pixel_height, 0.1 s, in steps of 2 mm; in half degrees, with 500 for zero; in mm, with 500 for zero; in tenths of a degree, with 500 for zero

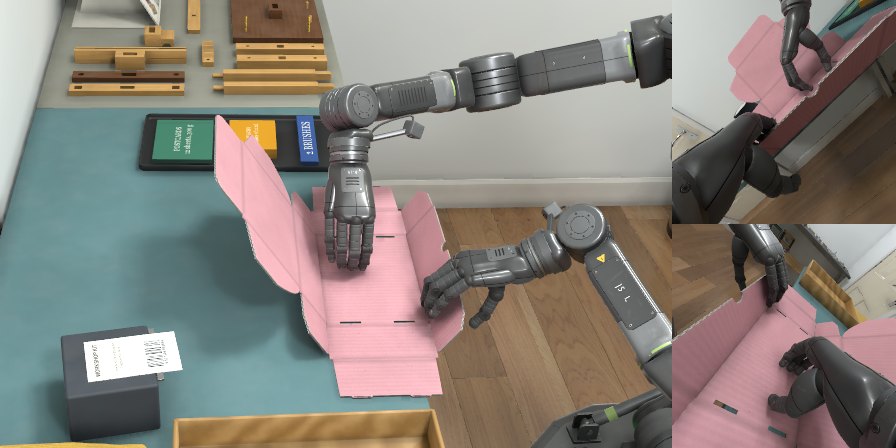R 82 924 1335, 0 100 0, 8 0 -100, 45, tips 16 17 125, 21 77 126, 4 77 125, -12 78 122, -27 80 109. L 221 930 1200, -35 93 -9, 94 35 -6, 58, tips 15 -11 124, 21 -85 126, 4 -83 125, -12 -84 121, -28 -86 109. Base. Camera 1722, 3 55 84, 100 -5 0

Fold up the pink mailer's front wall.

R356251398500499500501t499500500i500500500m500500500r500500500l500500500 L454310396500499500499t500500500i501502500m500500500r500501500l500500500 B500500500
